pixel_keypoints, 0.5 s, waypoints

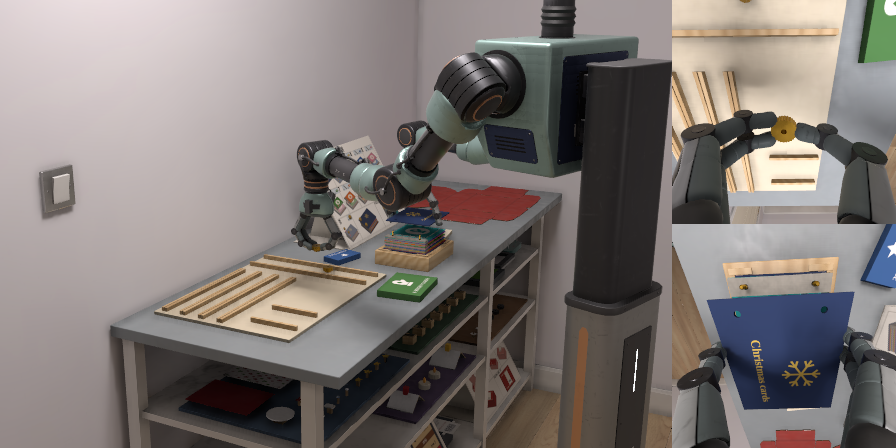R 218 -18 2415, 3 96 29, -89 -11 45, 123, tips 0 -72 146, 12 68 147, -12 68 148. L -46 63 2128, 1 96 27, 85 13 -50, 17, tips 0 19 129, 12 -15 130, -12 -15 131. Base. Camera 741, 0 -96 -26

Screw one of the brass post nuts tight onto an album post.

R574433493596500495553492492t500521505i500484503m500482504 L480466500484537502476535498t500496498i500504498m500505498 B500500500
